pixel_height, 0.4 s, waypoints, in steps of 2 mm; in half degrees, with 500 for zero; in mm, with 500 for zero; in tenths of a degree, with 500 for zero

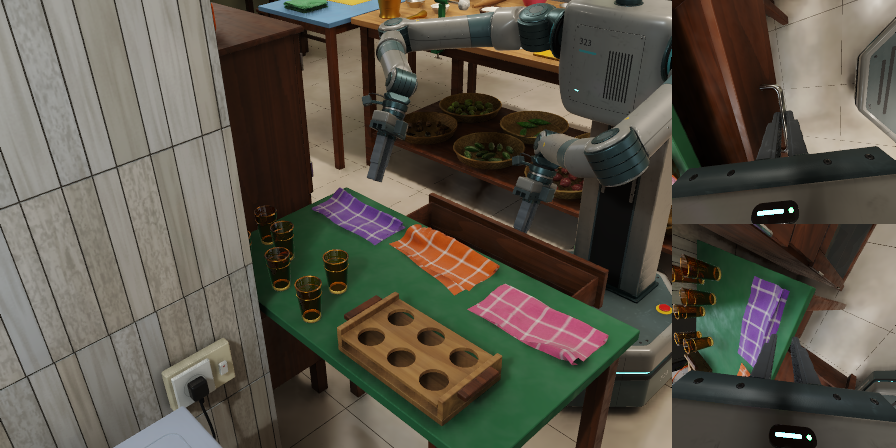R 51 838 1602, -32 82 -47, 47 57 67, 26. L 411 983 1470, -33 90 -28, 68 43 59, 10. Base. Camera 1648, -3 52 85, 100 7 0

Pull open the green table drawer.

R375175405 L521237333500500499490 B500500500
